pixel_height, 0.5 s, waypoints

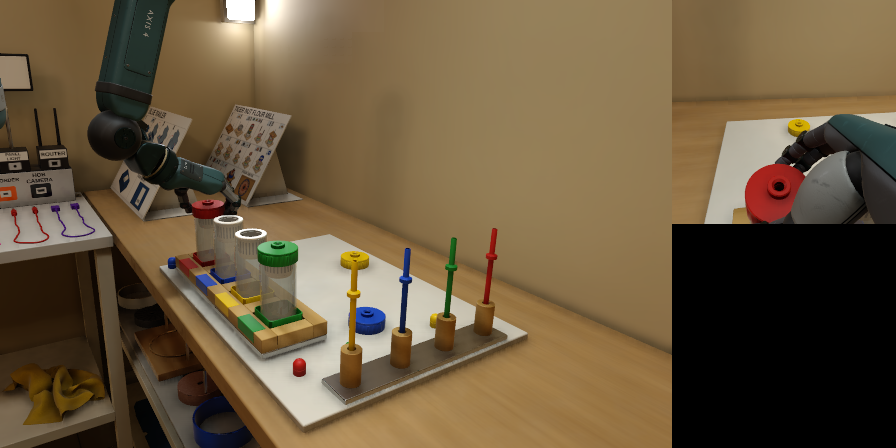R -234 266 945, -6 78 62, 99 0 10, 55, tips 15 12 124, 22 81 126, 4 82 124. Base. Camera 418, 1 30 96, 100 -2 0

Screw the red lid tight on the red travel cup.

R207205153435426469510t500495500i499506500m500506501 B500500500
